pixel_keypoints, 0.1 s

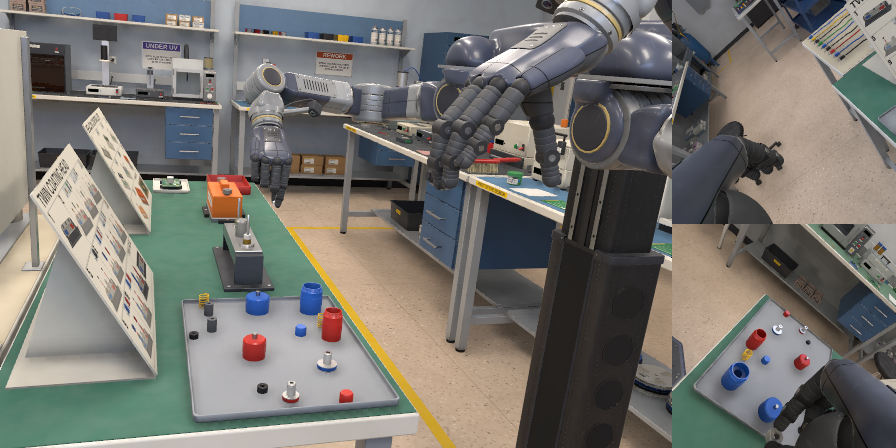R -115 -49 1180, -8 96 26, 28 27 -92, 3, tips 15 34 125, 16 59 126, 6 44 70, -10 41 61, -21 40 55. L 147 -47 559, -8 96 26, 96 0 28, 96, tips 15 12 123, 21 -106 124, 4 -106 125, -13 -107 122, -28 -104 102. Base. Camera 1314, 8 -96 -26

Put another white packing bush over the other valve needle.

R433359537429447534430450539t501505499i501495499m500500500r500500500l500500500 L678220500712425500601420500 B500500500
